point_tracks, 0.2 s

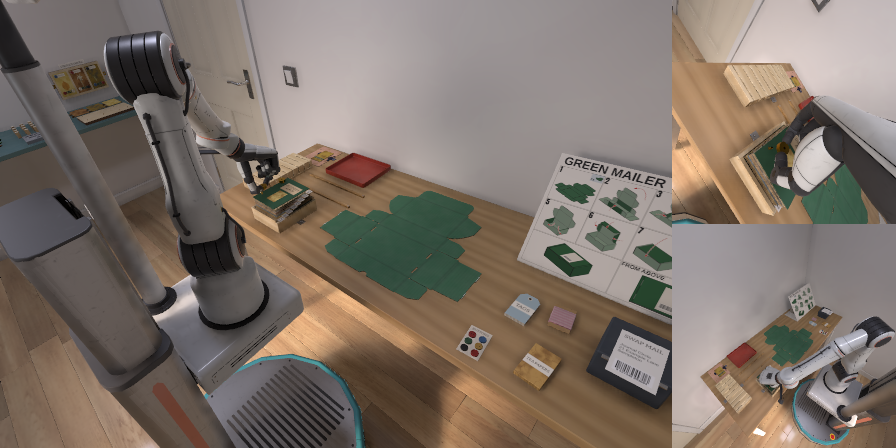R -238 -120 1251, 26 80 53, 36 -59 72, 8, tips 25 45 155, 25 85 156, 9 64 90, -14 61 80, -31 59 72. Base. Camera 749, -10 -79 -60
0: (251.0, 155.5, 1.187)
1: (262.5, 189.7, 1.241)
2: (266.6, 185.3, 1.261)
3: (0.025, 0.045, 0.155)
4: (0.025, 0.085, 0.156)
5: (0.009, 0.064, 0.090)
6: (-0.014, 0.061, 0.080)
7: (-0.031, 0.059, 0.072)
base: (0.000, 0.000, 0.000)

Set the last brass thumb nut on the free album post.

0: (250.1, 156.2, 1.190)
1: (262.0, 189.6, 1.247)
2: (264.9, 186.6, 1.261)
3: (0.026, 0.050, 0.154)
4: (0.026, 0.081, 0.154)
5: (0.009, 0.063, 0.090)
6: (-0.015, 0.061, 0.079)
7: (-0.031, 0.059, 0.073)
